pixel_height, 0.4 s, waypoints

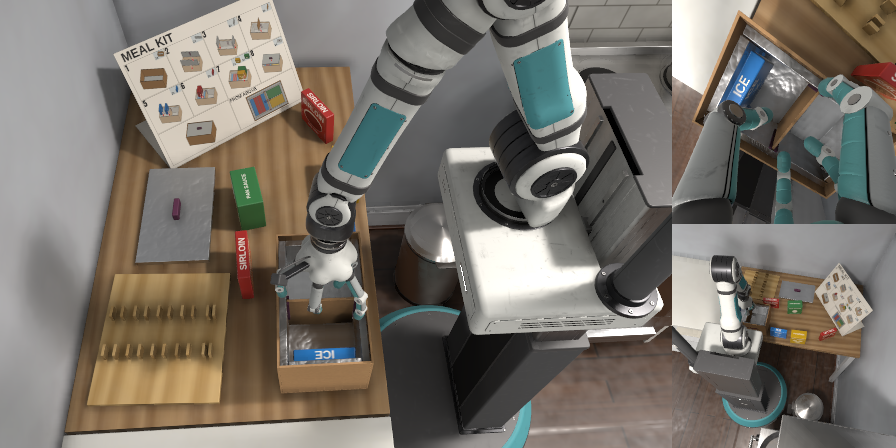R 6 925 473, -4 99 -11, 28 12 95, 53, tips 0 -35 147, 70 -23 147, 21 28 147, -20 28 147, -73 -24 147. Base. Camera 1112, 3 83 56, 100 -3 0

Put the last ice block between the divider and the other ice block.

R329239178511568493499t500500500i498501500m500500500r500500500l504501500 B500500500
